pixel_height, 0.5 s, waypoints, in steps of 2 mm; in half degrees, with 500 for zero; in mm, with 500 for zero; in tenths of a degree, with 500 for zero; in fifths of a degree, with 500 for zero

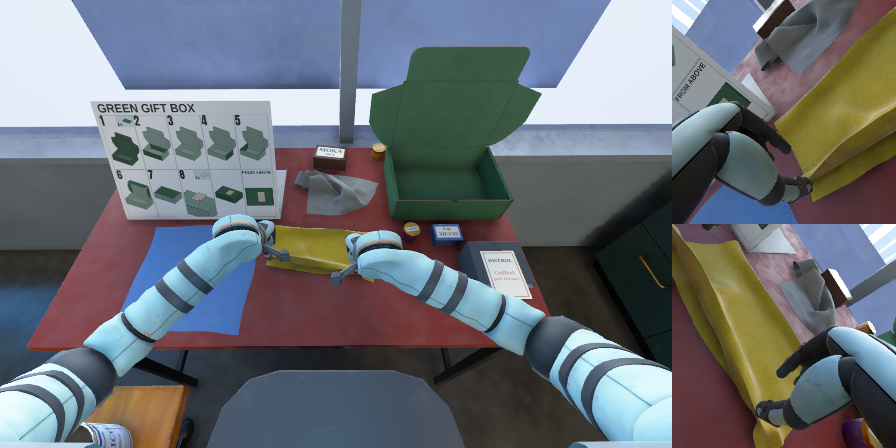R 40 618 335, 0 100 -3, -23 3 97, 18, tips 13 18 105, 13 60 105, 5 37 63. L -155 618 372, 1 100 -4, -3 -4 -100, 18, tips 13 -18 105, 13 -61 105, 5 -36 63. Base. Head 0 52. Camera 1464, 0 81 58, 100 0 0

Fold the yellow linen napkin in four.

R349268406504501500499t500500499i500500500m500500500 L274254407504495500499t500500499i501500499m500500500 B500500500
